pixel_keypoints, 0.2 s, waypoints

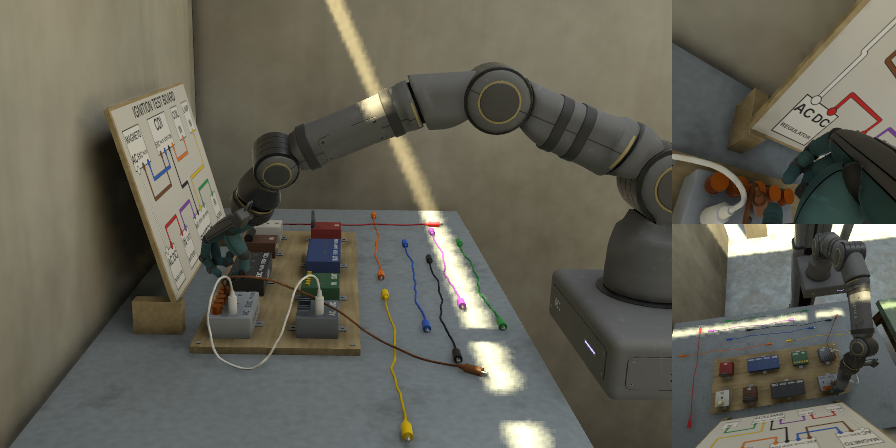R -166 84 1172, 7 96 28, -84 -9 54, 12, tips 15 22 91, 14 57 92, 5 37 62. Base. Camera 470, 1 -97 -26

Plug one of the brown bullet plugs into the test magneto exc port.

R385470501402586499383580500t500500500i500500500m500500500 B500500500
